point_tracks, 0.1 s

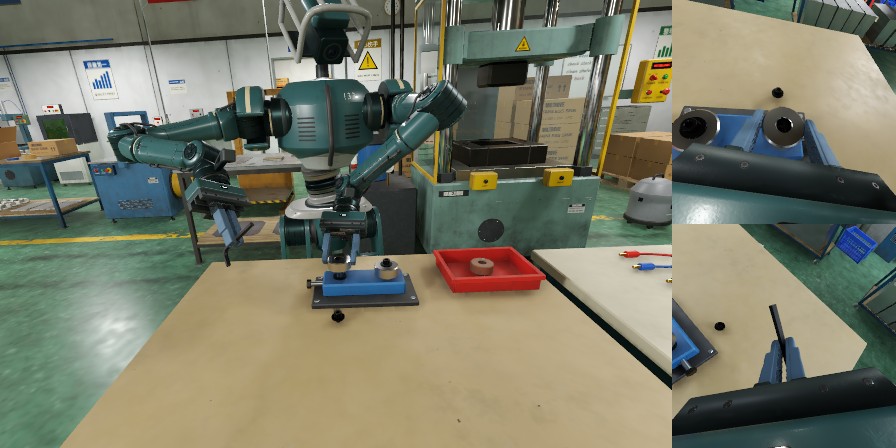R -190 29 616, 43 81 -40, -57 -9 -81, 7. L 7 80 771, -13 84 -53, -98 -2 20, 56. Base. Camera 434, -5 -94 -34
0: (214.1, 188.8, 0.663)
1: (238.5, 238.8, 0.627)
2: (226.5, 238.0, 0.605)
10: (344.0, 215.1, 0.835)
11: (322.4, 256.8, 0.779)
12: (354.2, 258.2, 0.763)
base: (0.000, 0.000, 0.000)

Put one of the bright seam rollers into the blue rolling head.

0: (214.1, 188.4, 0.663)
1: (237.0, 238.3, 0.624)
2: (228.2, 237.7, 0.607)
10: (344.3, 216.4, 0.838)
11: (324.8, 258.2, 0.781)
12: (352.3, 259.4, 0.767)
